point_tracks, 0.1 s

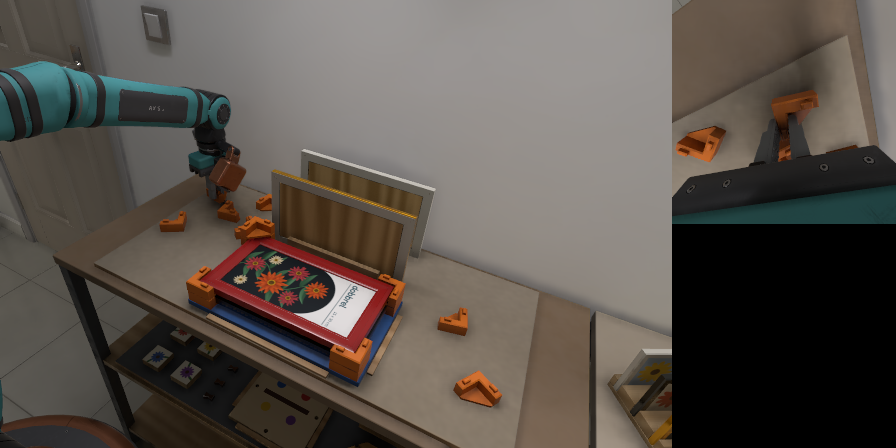R -316 -84 1118, -7 82 57, 63 -40 66, 14. Camera 645, 8 -82 -57
0: (211.2, 149.6, 1.050)
1: (210.1, 193.6, 1.107)
2: (220.6, 189.0, 1.129)

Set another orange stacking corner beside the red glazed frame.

0: (199.8, 138.7, 1.001)
1: (201.6, 184.3, 1.063)
2: (208.2, 181.6, 1.076)
